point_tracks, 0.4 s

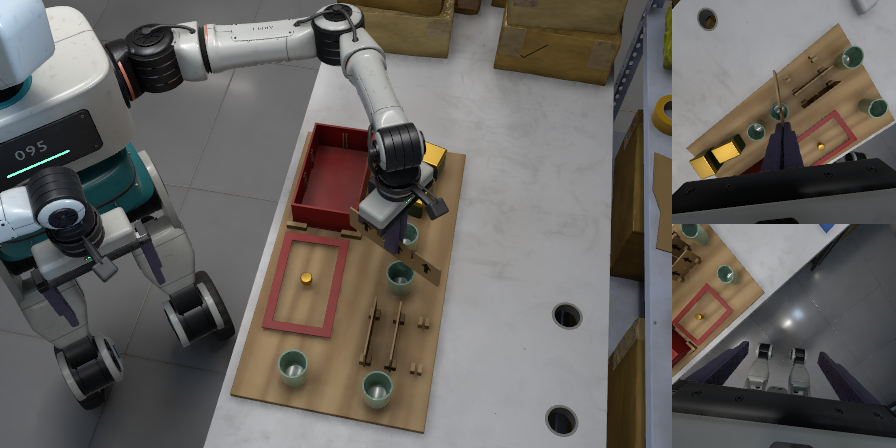R -333 108 1147, 3 54 84, -87 43 -25, 128. L 98 33 1291, 3 55 84, -66 64 -39, 2. Base. Camera 1272, -3 -54 -84
0: (90.5, 254.1, 1.046)
1: (159.8, 272.4, 1.166)
2: (67.7, 317.0, 1.129)
10: (394.9, 202.0, 1.190)
11: (388.6, 246.5, 1.286)
12: (396.7, 238.1, 1.295)
base: (0.000, 0.000, 0.000)

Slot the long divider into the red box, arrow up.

0: (90.5, 253.8, 1.047)
1: (159.8, 272.4, 1.166)
2: (67.7, 316.9, 1.129)
10: (373.4, 154.7, 1.228)
11: (371.3, 202.1, 1.323)
12: (372.3, 192.6, 1.334)
